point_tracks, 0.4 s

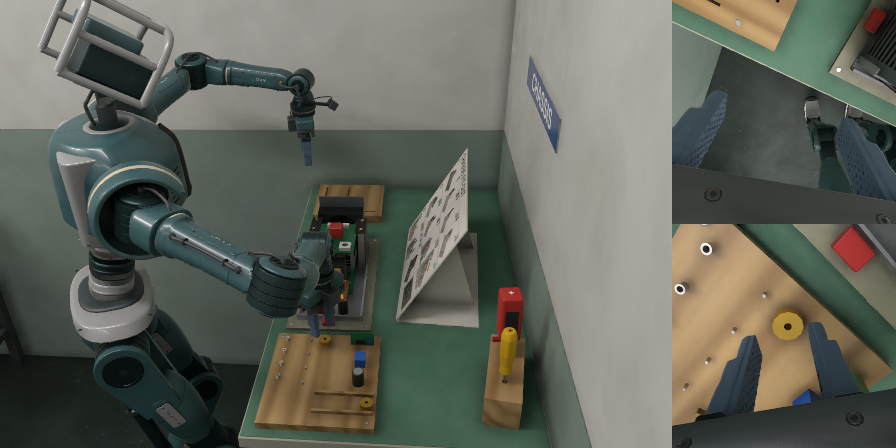R -30 225 1467, 5 86 51, 66 -41 62, 37. L -82 -196 1860, 5 86 51, 11 50 -86, 84. Base. Camera 995, -4 -86 -51
0: (317.7, 280.7, 1.406)
1: (312.6, 331.5, 1.449)
2: (329.9, 318.4, 1.485)
10: (302.6, 112.8, 1.799)
11: (307.1, 161.1, 1.816)
12: (304.3, 145.7, 1.905)
base: (0.000, 0.000, 0.000)

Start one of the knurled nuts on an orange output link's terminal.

0: (318.9, 284.7, 1.412)
1: (313.8, 335.2, 1.455)
2: (331.0, 322.1, 1.491)
10: (302.7, 112.8, 1.799)
11: (307.1, 161.1, 1.816)
12: (304.4, 145.7, 1.905)
